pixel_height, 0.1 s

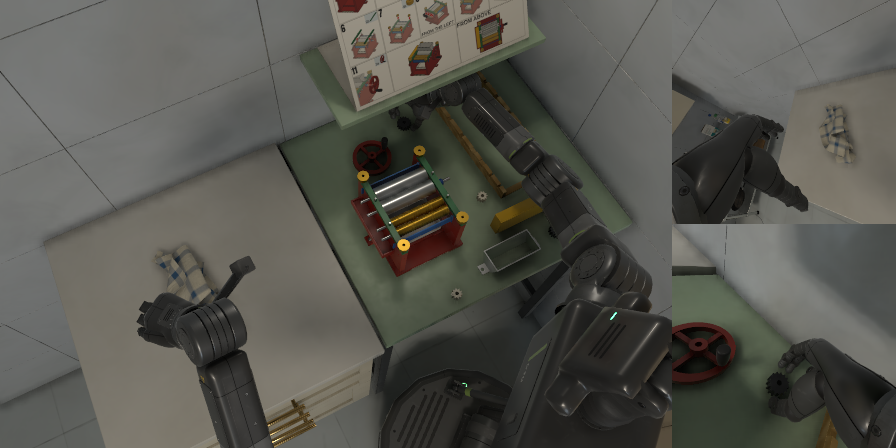R 136 1307 893, -14 98 -10, -72 -3 69, 46, tips 15 17 124, 24 77 126, 6 77 126, -10 40 66, -22 39 59. L -270 942 252, 0 100 0, 89 0 -45, 96, tips 15 12 123, 21 -106 124, 4 -106 125, -13 -107 122, -28 -104 102. Base. Camera 1329, -3 91 42, 100 3 0

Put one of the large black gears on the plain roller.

R403120018497500497501t500500500m500500500r500500500l500500500 L188325387500500500500t500500500 B500500500
